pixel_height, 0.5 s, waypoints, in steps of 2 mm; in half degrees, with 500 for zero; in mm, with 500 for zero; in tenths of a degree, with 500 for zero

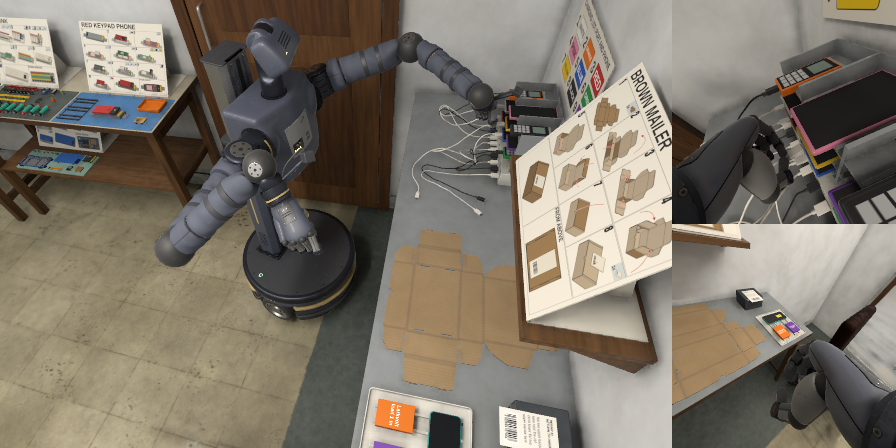R -94 764 573, 32 94 10, 30 0 -95, 13, tips 17 28 106, 17 67 108, 6 43 74, -10 40 66, -22 39 60. L 485 901 1146, 33 94 -8, -22 -1 -98, 0, tips 17 -38 105, 19 -51 108, 7 -44 67, -10 -40 59, -21 -40 54. Base. Camera 1804, -5 77 63, 100 6 0

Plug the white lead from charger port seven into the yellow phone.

R316242520500500500501t500499500i500501499m500500500r500500500l500500500 L495125451t503481489i504518487m500499497r500498497l500499498 B500500500
